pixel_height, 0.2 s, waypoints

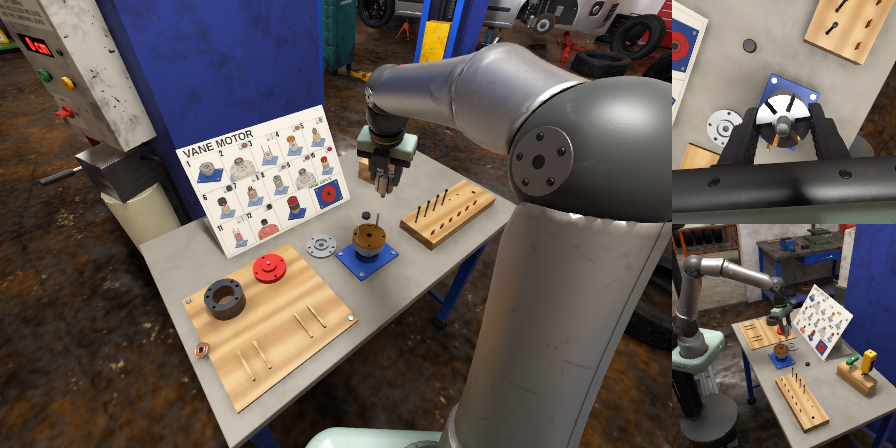R 112 416 563, 11 96 24, 91 0 -41, 43. Base. Head 2 45. Camera 645, 0 71 70, 100 0 0

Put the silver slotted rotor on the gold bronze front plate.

R374194201500502500490 B500500500 E499500
